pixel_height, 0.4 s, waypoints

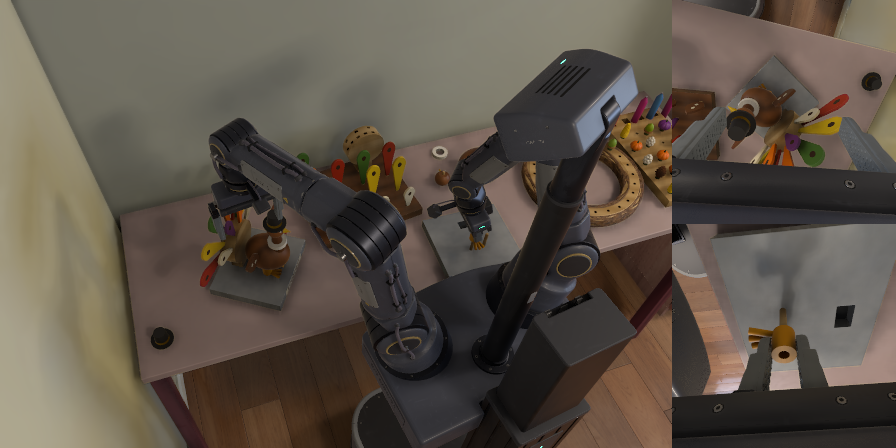R 337 1221 907, 25 97 7, -28 0 96, 23. L -177 978 753, 0 100 0, -91 0 -42, 110. Base. Camera 1318, 0 79 61, 100 0 0

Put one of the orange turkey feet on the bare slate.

R474234086500500501478 L249222340500500500500 B500500500
